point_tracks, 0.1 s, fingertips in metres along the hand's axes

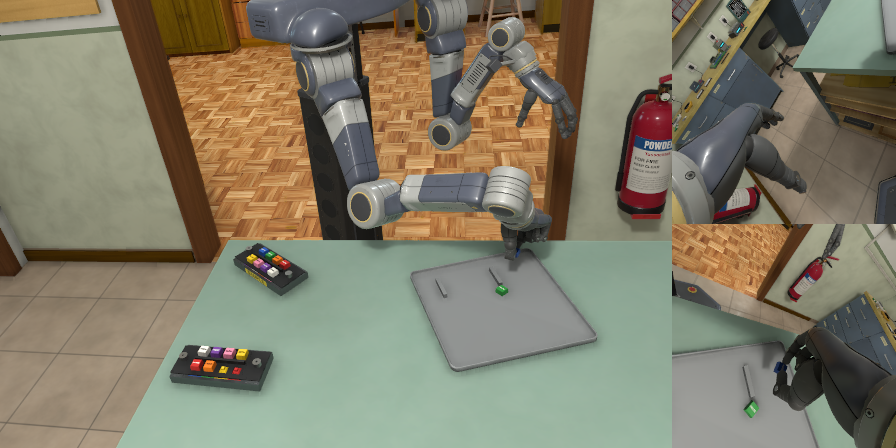R 354 56 1129, 13 82 55, 56 -52 65, 5, tips 18 32 107, 18 59 109, 7 45 63, -10 43 56, -22 42 51. L 495 -230 1382, 12 82 56, -72 -31 62, 96, tips 15 12 123, 21 -106 124, 4 -106 125, -13 -107 122, -28 -104 102. Base. Camera 775, -12 -82 -55
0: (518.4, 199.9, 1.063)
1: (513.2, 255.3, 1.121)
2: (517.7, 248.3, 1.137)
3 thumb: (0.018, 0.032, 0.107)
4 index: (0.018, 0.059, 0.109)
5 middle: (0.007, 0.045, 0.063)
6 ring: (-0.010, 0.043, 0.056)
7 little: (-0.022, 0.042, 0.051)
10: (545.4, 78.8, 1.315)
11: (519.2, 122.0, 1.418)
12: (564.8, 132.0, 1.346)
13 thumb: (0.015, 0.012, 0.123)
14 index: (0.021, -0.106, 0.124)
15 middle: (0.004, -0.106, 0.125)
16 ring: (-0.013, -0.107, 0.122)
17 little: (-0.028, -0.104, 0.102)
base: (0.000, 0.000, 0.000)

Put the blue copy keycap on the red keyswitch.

0: (498.3, 204.0, 1.050)
1: (493.0, 258.5, 1.112)
2: (499.8, 253.9, 1.121)
3 thumb: (0.018, 0.039, 0.104)
4 index: (0.019, 0.052, 0.105)
5 middle: (0.007, 0.044, 0.062)
6 ring: (-0.010, 0.044, 0.056)
7 little: (-0.021, 0.041, 0.051)
10: (545.3, 78.8, 1.315)
11: (519.0, 122.0, 1.417)
12: (564.7, 132.1, 1.346)
